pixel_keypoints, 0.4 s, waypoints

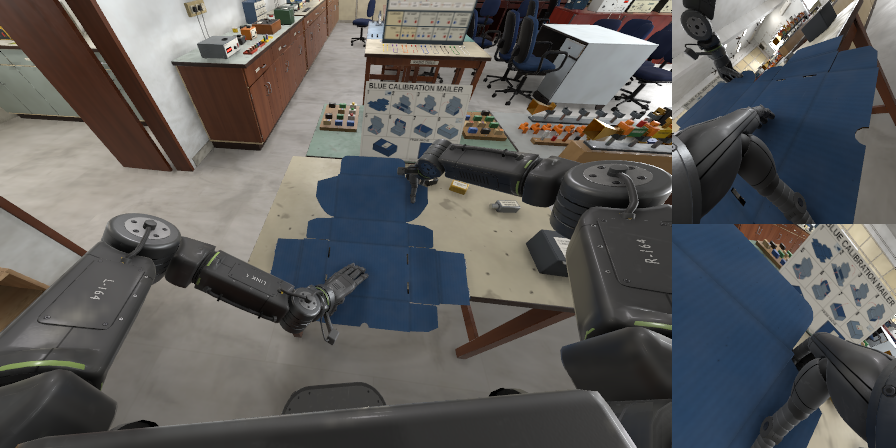R 240 -114 738, 0 66 75, 8 -75 66, 47, tips 13 -31 89, 16 28 86, 4 30 85, -8 29 82, -17 33 81. L 35 197 623, 20 47 86, -68 70 -22, 81, tips 11 31 88, 18 -110 89, 2 -114 89, -11 -112 87, -26 -106 69. Base. Head -4 50. Camera 593, 0 -64 -77

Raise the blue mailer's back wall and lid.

R581402494573459500570441491t500500500i500500500m500501500r500498498l502498495 L514570516497622469522585513t500500500i500500500m502505503r500501500l500500500 B500500500
